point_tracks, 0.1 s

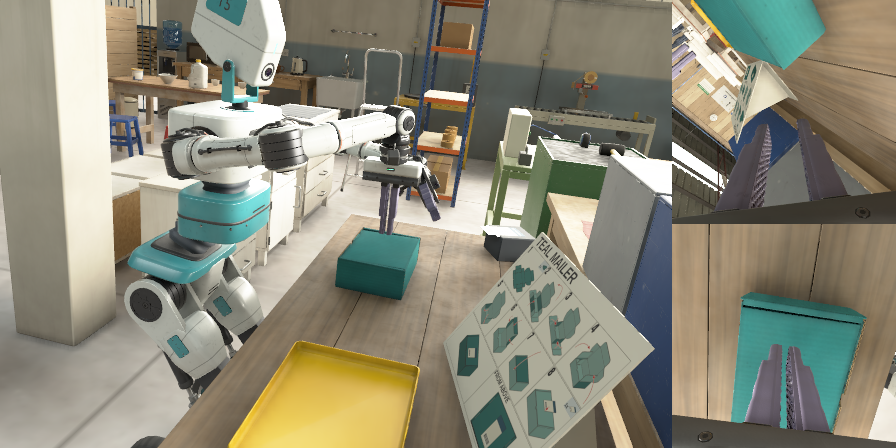R 120 11 1325, -7 94 35, -96 -16 24, 6. L 278 -35 1582, 6 57 -82, 44 72 54, 28. Base. Camera 579, 9 -94 -32
0: (390.4, 179.3, 1.283)
1: (390.6, 228.4, 1.322)
2: (379.9, 226.7, 1.328)
10: (424.3, 188.9, 1.680)
11: (435.4, 217.0, 1.595)
12: (429.6, 204.7, 1.569)
base: (0.000, 0.000, 0.000)

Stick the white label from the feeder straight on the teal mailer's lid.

0: (390.3, 179.0, 1.284)
1: (391.1, 228.3, 1.322)
2: (379.6, 226.4, 1.328)
10: (426.0, 192.7, 1.712)
11: (441.6, 218.1, 1.624)
12: (440.1, 204.4, 1.598)
